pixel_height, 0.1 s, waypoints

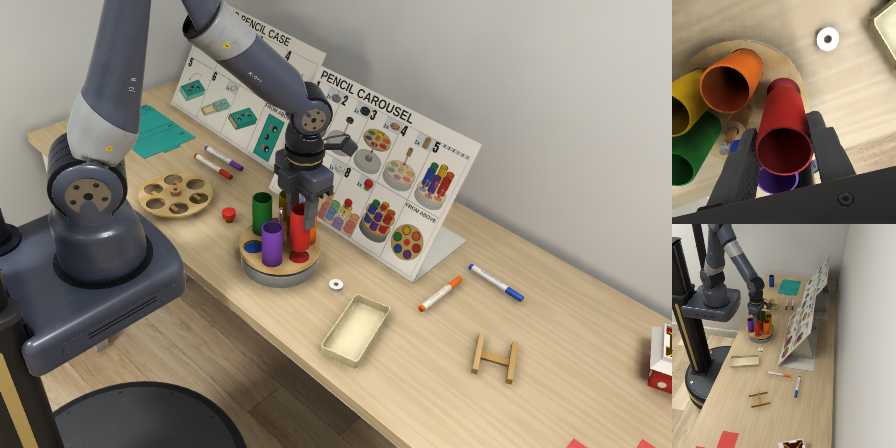R -10 756 943, -1 100 -1, 65 0 -76, 38. Base. Camera 907, 5 63 77, 100 -7 0

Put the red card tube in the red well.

R300223132500499499498 B500500500
